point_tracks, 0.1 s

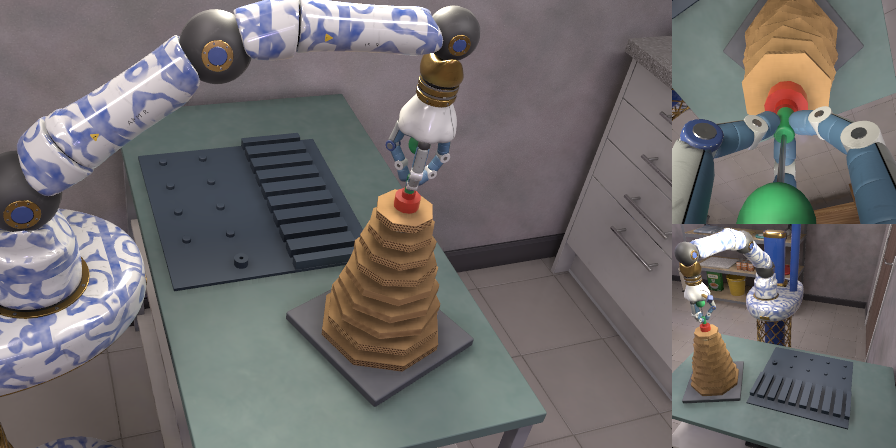R 120 -72 1264, -17 76 63, 78 49 -38, 8, tips 0 -12 144, 11 7 145, -10 6 145. Base. Camera 1091, 11 -77 -63
0: (429.2, 112.9, 1.188)
1: (403.6, 173.1, 1.269)
2: (418.3, 181.4, 1.258)
3: (0.000, -0.012, 0.144)
4: (0.011, 0.007, 0.145)
5: (-0.010, 0.006, 0.145)
base: (0.000, 0.000, 0.000)

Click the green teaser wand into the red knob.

0: (430.3, 111.3, 1.187)
1: (395.2, 166.2, 1.275)
2: (428.9, 185.5, 1.250)
3: (0.000, 0.023, 0.118)
4: (-0.030, -0.018, 0.101)
5: (0.031, -0.018, 0.100)
